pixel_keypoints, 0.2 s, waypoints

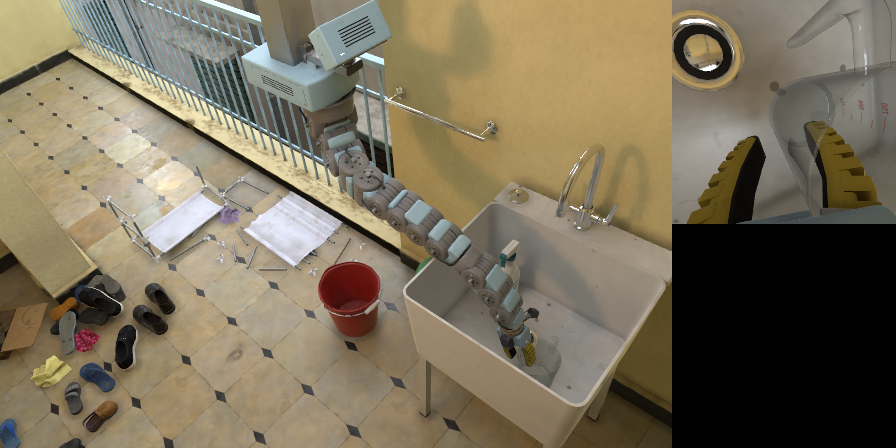R 564 408 1621, 37 78 50, 63 19 -75, 46. Base. Camera 2145, -15 -69 -71

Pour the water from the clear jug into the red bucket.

R675660504674695501690705505
